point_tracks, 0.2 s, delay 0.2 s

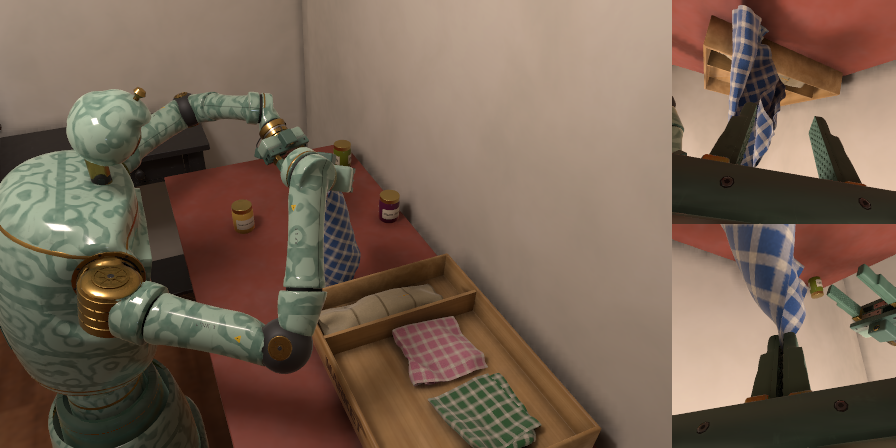R -3 -94 1145, 22 -4 98, -97 -14 21, 2. L -75 -109 1312, 54 82 -17, 76 -40 51, 52. Base. Camera 906, -1 -80 -60
0: (319.6, 175.2, 1.027)
1: (338.8, 178.4, 1.142)
2: (328.4, 177.1, 1.147)
10: (277.1, 136.7, 1.332)
11: (315.3, 171.7, 1.331)
12: (291.5, 182.4, 1.294)
base: (0.000, 0.000, 0.000)

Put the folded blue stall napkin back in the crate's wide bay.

0: (319.8, 175.5, 1.027)
1: (338.5, 178.5, 1.142)
2: (329.1, 177.3, 1.146)
10: (284.8, 139.7, 1.303)
11: (321.2, 176.8, 1.298)
12: (302.5, 185.4, 1.269)
